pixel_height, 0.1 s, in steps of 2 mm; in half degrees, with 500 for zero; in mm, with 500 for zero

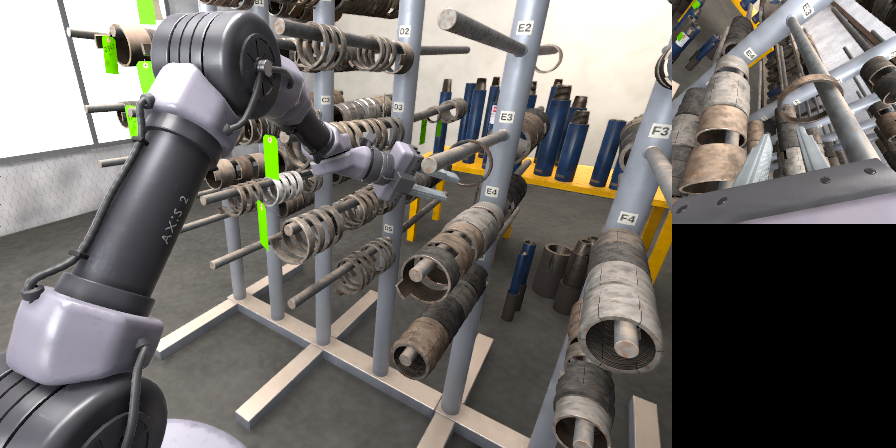R 233 239 727, 92 30 25, 36 -91 -20, 36. Camera 1322, 1 41 91, 100 -2 0

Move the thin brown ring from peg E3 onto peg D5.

R451183541500500500500
